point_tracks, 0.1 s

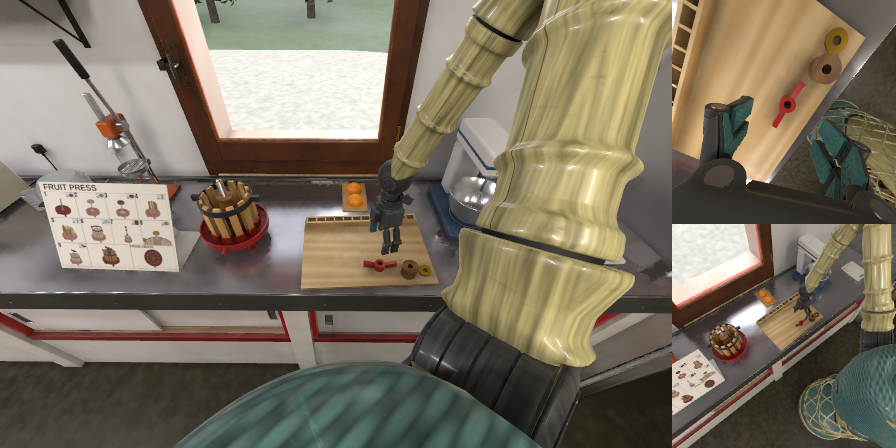R 148 46 800, 0 71 71, 26 68 -68, 84. Base. Head -40 45. Camera 752, 0 -71 -71
0: (387.9, 208.9, 0.715)
1: (376.2, 226.1, 0.836)
2: (389.2, 250.2, 0.765)
base: (0.000, 0.000, 0.000)
head: (-0.698, 0.785)

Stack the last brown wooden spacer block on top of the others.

0: (405.6, 218.9, 0.721)
1: (392.8, 234.4, 0.842)
2: (404.9, 259.4, 0.770)
head: (-0.696, 0.785)
